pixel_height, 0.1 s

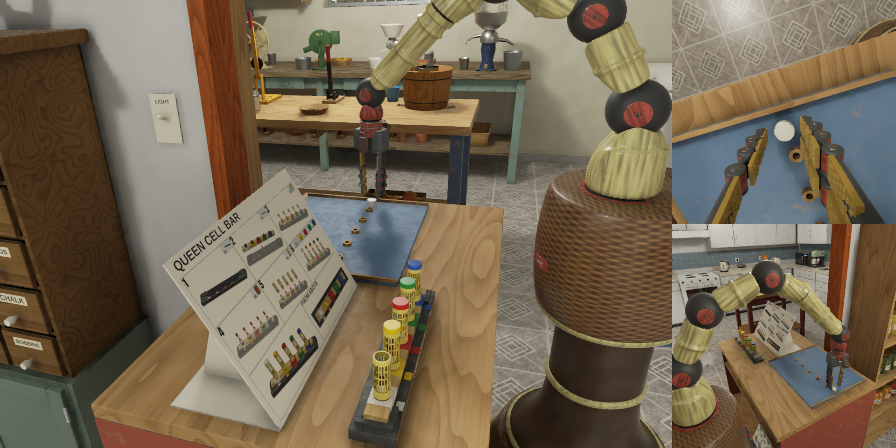R 85 534 1415, 0 100 0, 84 0 -54, 40. Base. Camera 595, -2 42 91, 100 4 0

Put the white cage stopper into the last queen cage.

R371188060 B500500500
